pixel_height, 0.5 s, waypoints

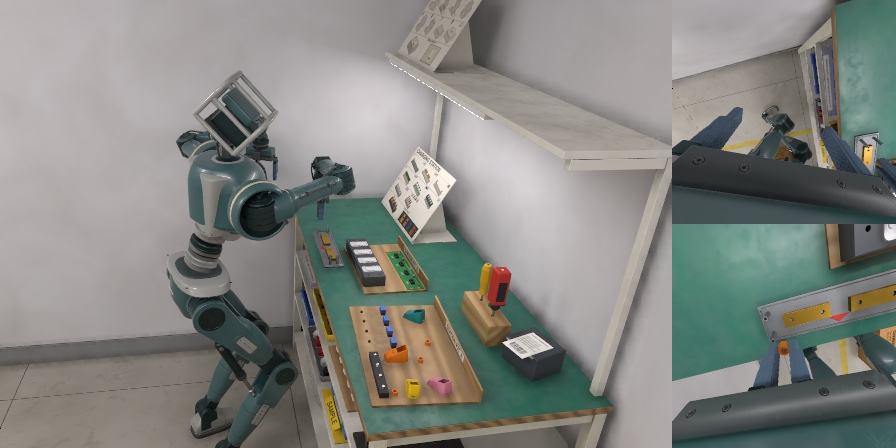R -17 903 2008, 0 100 -1, 15 -1 -99, 15. L -268 814 2190, 1 100 0, 96 -1 -27, 110. Base. Camera 997, 2 42 91, 100 -5 0

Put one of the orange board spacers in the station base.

R317217073501499500497 L260174183 B500500500
